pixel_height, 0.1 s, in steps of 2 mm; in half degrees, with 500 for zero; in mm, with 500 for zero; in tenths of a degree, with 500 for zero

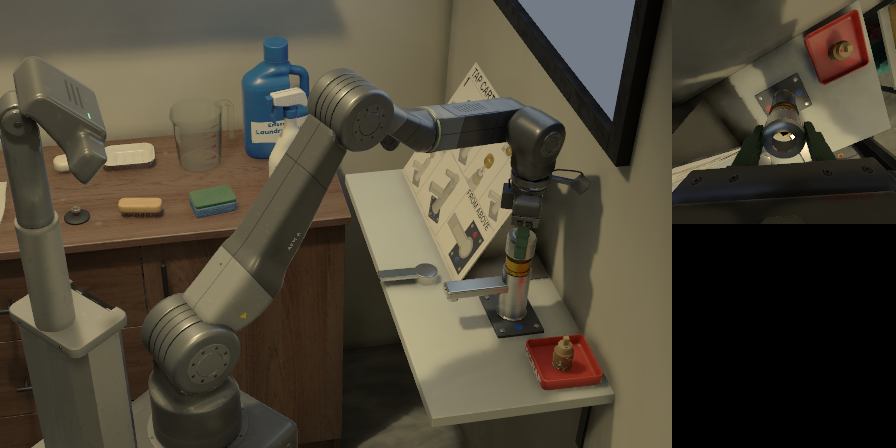R 345 1150 1527, 0 100 0, -21 0 -98, 51. Base. Camera 2183, 1 59 81, 100 -1 0

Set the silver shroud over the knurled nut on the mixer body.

R519247510500500500490 B500500500
